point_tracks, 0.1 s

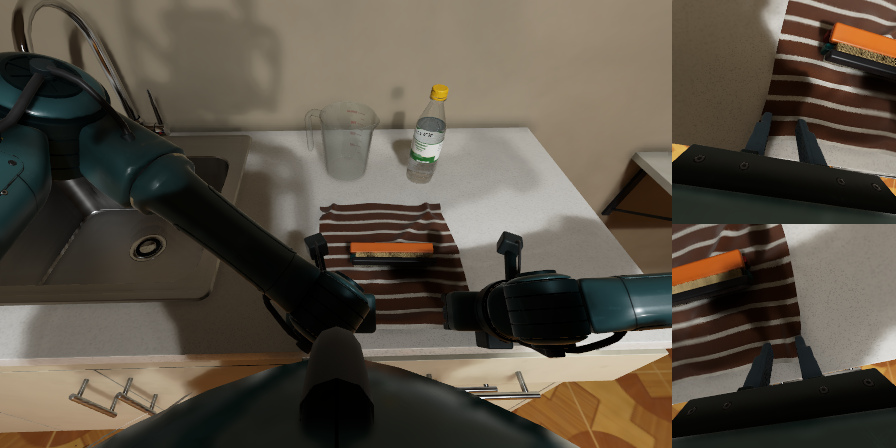R 201 141 507, 0 29 96, 100 0 0, 32. L -7 144 506, 0 29 96, 100 1 0, 34. Base. Head 0 48. Camera 1404, 0 -67 -74
0: (498.2, 309.9, 0.392)
1: (444.9, 311.7, 0.507)
2: (477.4, 311.8, 0.507)
10: (329.8, 311.7, 0.391)
11: (347.8, 313.7, 0.506)
12: (313.8, 313.5, 0.506)
base: (0.000, 0.000, 0.000)
head: (0.002, 0.838)

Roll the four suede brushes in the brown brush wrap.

0: (496.6, 311.2, 0.396)
1: (444.0, 312.8, 0.511)
2: (476.3, 312.9, 0.511)
10: (329.7, 312.8, 0.394)
11: (347.7, 314.6, 0.509)
12: (313.9, 314.3, 0.509)
head: (0.002, 0.836)
